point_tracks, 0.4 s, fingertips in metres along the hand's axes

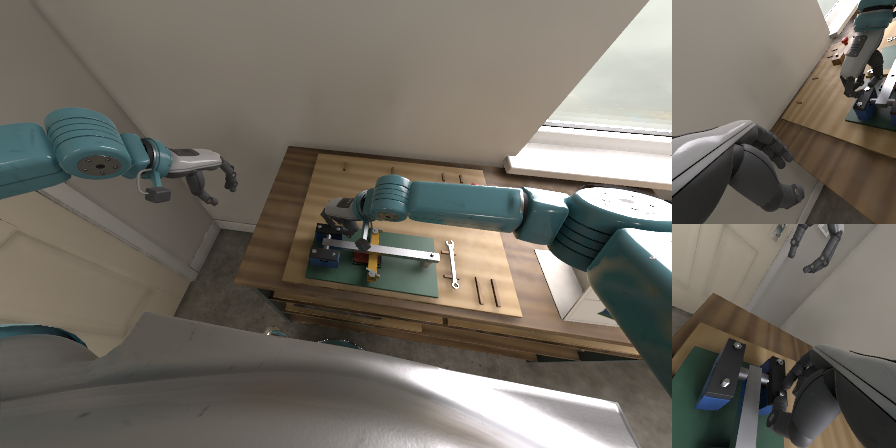R 8 15 597, 0 53 85, -79 -52 32, 5, tips 18 32 106, 18 61 107, 7 43 74. L -257 -70 503, 0 53 85, -49 74 -46, 33, tips 15 -23 124, 23 -70 126, 7 -71 126. Base. Camera 587, 0 -53 -85
0: (338.4, 200.9, 0.495)
1: (341.6, 231.1, 0.593)
2: (334.2, 226.2, 0.601)
3 thumb: (0.018, 0.032, 0.106)
4 index: (0.018, 0.061, 0.107)
5 middle: (0.007, 0.043, 0.074)
10: (191.4, 148.2, 0.402)
11: (211.6, 199.9, 0.491)
12: (228.9, 183.9, 0.516)
13 thumb: (0.015, -0.023, 0.124)
14 index: (0.023, -0.070, 0.126)
15 middle: (0.007, -0.071, 0.126)
base: (0.000, 0.000, 0.000)

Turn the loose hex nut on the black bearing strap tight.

0: (338.3, 201.0, 0.495)
1: (340.8, 230.7, 0.594)
2: (334.8, 226.7, 0.600)
3 thumb: (0.017, 0.037, 0.106)
4 index: (0.019, 0.055, 0.108)
5 middle: (0.006, 0.043, 0.074)
10: (191.4, 148.3, 0.402)
11: (211.5, 199.9, 0.491)
12: (228.8, 184.0, 0.516)
13 thumb: (0.015, -0.022, 0.124)
base: (0.000, 0.000, 0.001)
